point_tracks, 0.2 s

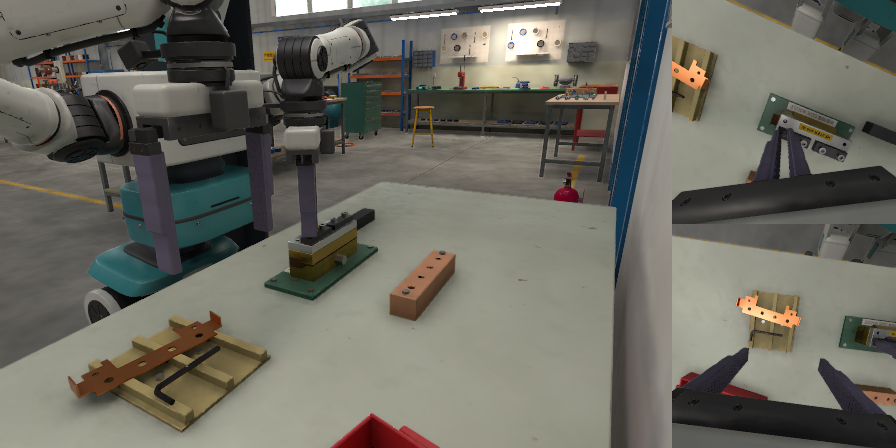R -128 16 489, 3 95 33, 54 -29 79, 128. L -43 5 719, 3 94 33, 2 -33 94, 12. Base. Camera 1137, -3 -95 -33
0: (207.2, 128.2, 0.450)
1: (164.3, 261.0, 0.430)
2: (264.3, 218.8, 0.548)
10: (305.1, 153.4, 0.680)
11: (309.4, 223.0, 0.734)
12: (307.9, 229.6, 0.704)
base: (0.000, 0.000, 0.000)

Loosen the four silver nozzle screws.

10: (305.2, 153.5, 0.680)
11: (307.4, 224.4, 0.728)
12: (310.1, 228.3, 0.710)
